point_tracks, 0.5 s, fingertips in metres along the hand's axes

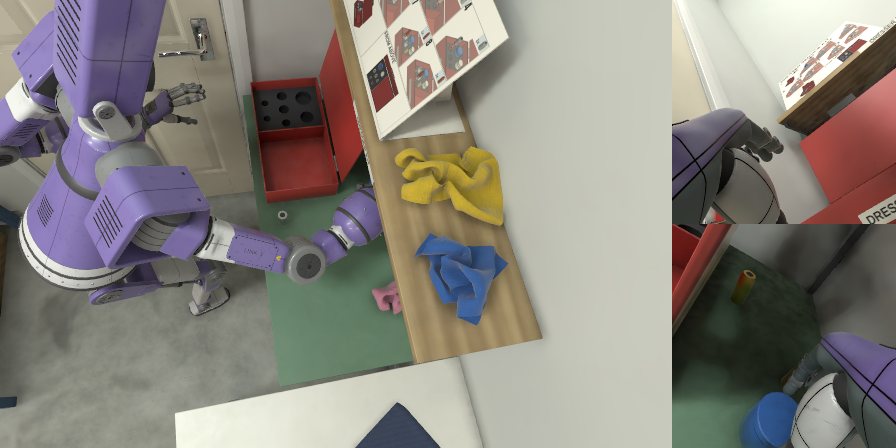R 123 -120 1209, -10 35 93, 14 -92 37, 39, tips 15 10 125, 15 84 126, 6 44 74, -10 40 66. L -400 -331 1169, 82 -14 55, -45 43 78, 96, tips 15 12 123, 21 -106 124, 4 -106 125, -13 -107 122. Base. Camera 1113, 11 -35 -93
0: (385.0, 162.8, 1.098)
1: (375.2, 191.5, 1.198)
2: (377.3, 174.0, 1.220)
3 thumb: (0.015, 0.010, 0.125)
4 index: (0.015, 0.084, 0.126)
5 middle: (0.006, 0.044, 0.074)
6 ring: (-0.010, 0.040, 0.066)
10: (151.4, 107.1, 1.103)
11: (192.6, 120.6, 1.214)
12: (199.9, 94.2, 1.124)
13 thumb: (0.015, 0.012, 0.123)
14 index: (0.021, -0.106, 0.124)
15 middle: (0.004, -0.106, 0.125)
16 ring: (-0.013, -0.107, 0.122)
base: (0.000, 0.000, 0.000)

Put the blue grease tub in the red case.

0: (384.8, 163.7, 1.101)
1: (375.1, 191.6, 1.203)
2: (377.1, 175.4, 1.223)
3 thumb: (0.015, 0.013, 0.124)
4 index: (0.015, 0.082, 0.126)
5 middle: (0.006, 0.044, 0.075)
6 ring: (-0.010, 0.041, 0.067)
10: (151.4, 107.1, 1.103)
11: (192.5, 120.6, 1.215)
12: (199.9, 94.2, 1.124)
